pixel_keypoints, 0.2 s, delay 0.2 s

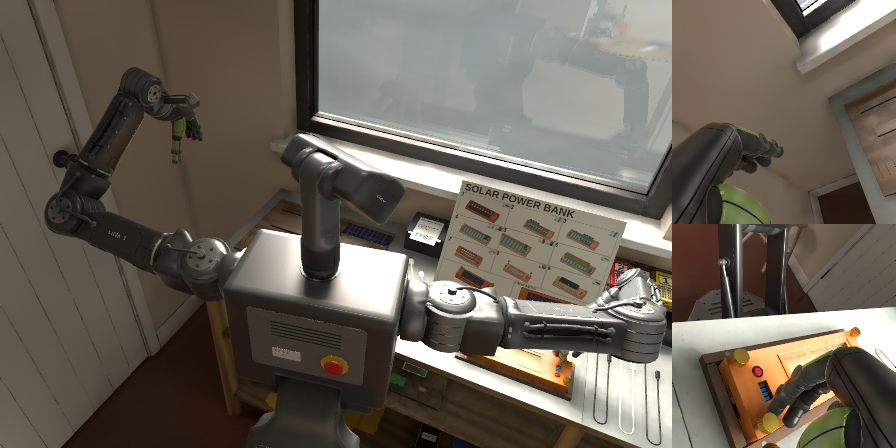R 559 312 1176, -4 79 62, -98 11 -19, 20, tips 15 30 124, 24 65 125, 6 64 125, -10 40 66, -21 38 59. L -368 -190 1217, -3 79 62, -24 59 -77, 96, tips 15 12 123, 21 -106 124, 4 -106 125, -13 -107 122, -28 -104 102. Base. Camera 1006, 3 -79 -62

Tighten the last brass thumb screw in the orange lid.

R748644500737693499725696500t500500500i500498500m500499500r500500500l500500500 L343316499340401499362368499 B500500500
